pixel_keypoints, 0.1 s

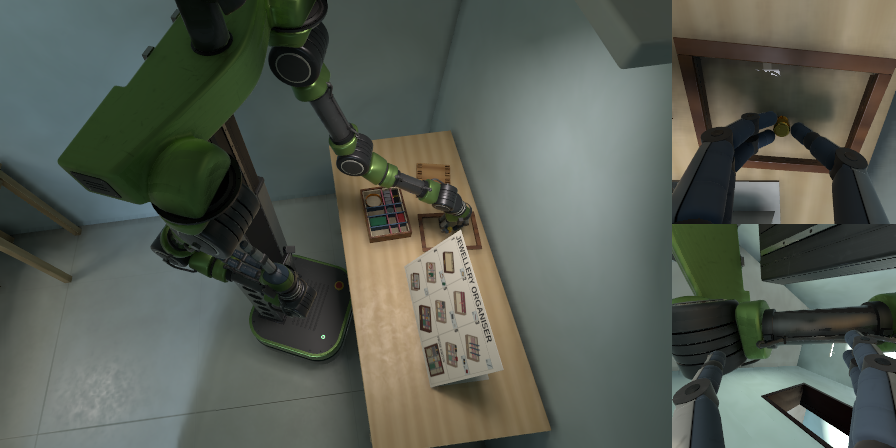R -218 55 844, -73 -56 -39, -55 13 83, 126, tips 0 -75 146, 12 74 147, -12 74 147. L 437 15 1495, 4 47 88, 100 -4 -2, 16, tips 0 16 146, 12 -16 147, -12 -17 147. Base. Camera 2184, -4 -46 -88

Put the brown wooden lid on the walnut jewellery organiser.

R442579500410532500387541500 L621482504616505503611506503t500494500i500505500m500505500 B500500500
